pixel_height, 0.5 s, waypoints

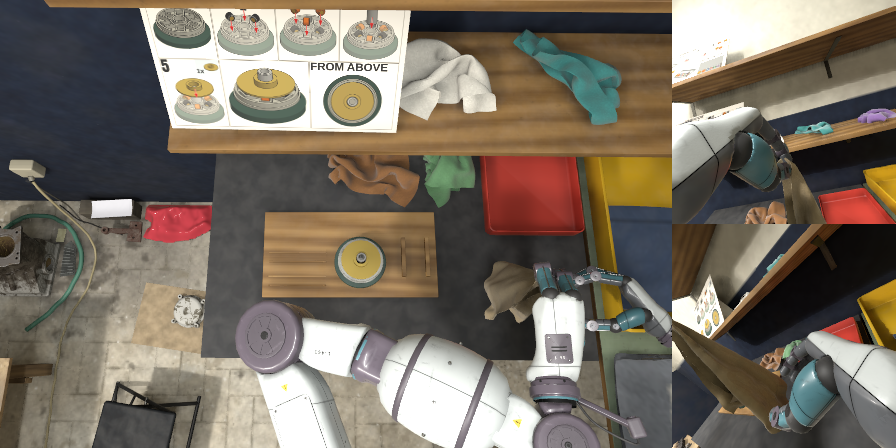R 524 1034 99, -94 34 -6, -8 -3 100, 56, tips 21 20 153, 30 96 154, 6 96 154. L 355 779 106, 24 73 64, 20 61 -77, 0, tips 21 -53 151, 30 -68 154, 6 -67 152. Base. Camera 1209, 0 97 26, 100 0 0

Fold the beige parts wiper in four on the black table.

R573304167496508509499t500500500 L553281443504498505500t502488495i499510496m500502499 B500500500
